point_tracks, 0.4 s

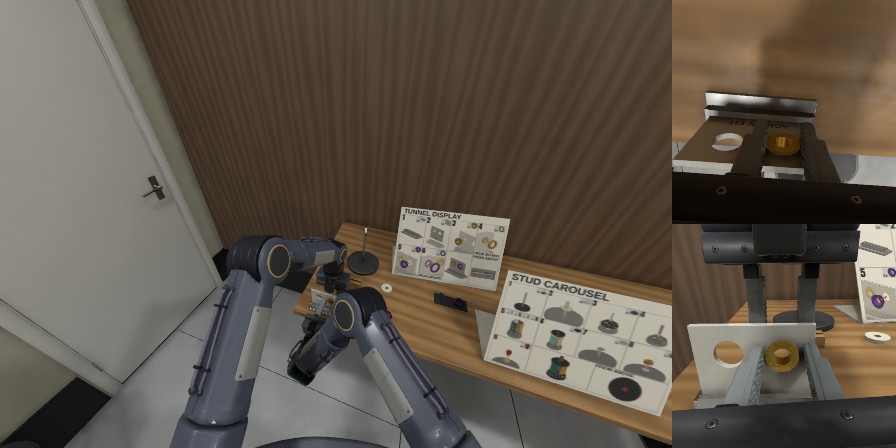R -19 288 811, 34 -55 76, 94 14 -32, 36. L -11 270 831, -1 83 56, 94 20 -28, 29. Base. Camera 773, 0 -81 -59
0: (316.3, 333.3, 0.720)
1: (322.7, 300.7, 0.820)
2: (337.0, 304.6, 0.802)
10: (332.4, 273.0, 0.764)
11: (338.3, 297.7, 0.824)
12: (326.0, 293.8, 0.838)
base: (0.000, 0.000, 0.000)

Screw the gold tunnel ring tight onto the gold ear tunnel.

0: (316.3, 333.3, 0.720)
1: (323.2, 302.2, 0.824)
2: (336.4, 303.0, 0.798)
10: (332.4, 273.0, 0.764)
11: (334.8, 296.6, 0.828)
12: (329.7, 295.0, 0.834)
